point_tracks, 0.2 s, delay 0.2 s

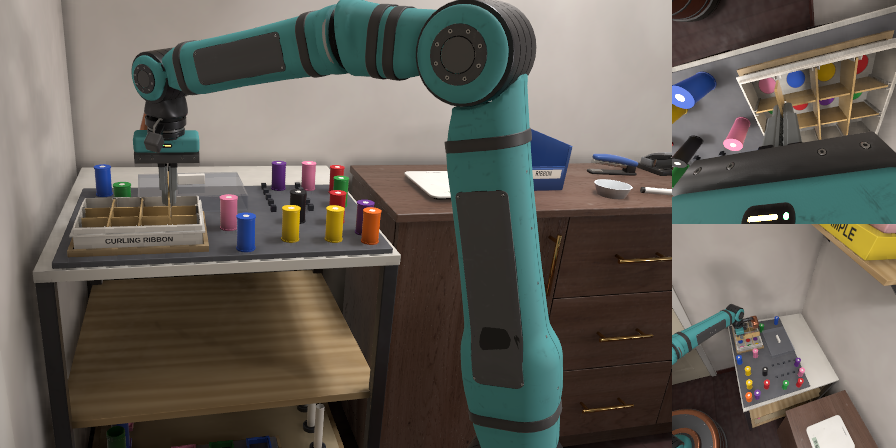R -308 -51 1146, -8 90 43, -97 3 -25, 2. Camera 481, 6 -93 -35
0: (165.4, 132.9, 1.095)
1: (174.1, 195.4, 1.149)
2: (161.8, 195.6, 1.144)

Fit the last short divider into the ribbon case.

0: (166.0, 141.0, 1.098)
1: (173.9, 202.9, 1.152)
2: (162.7, 203.1, 1.147)
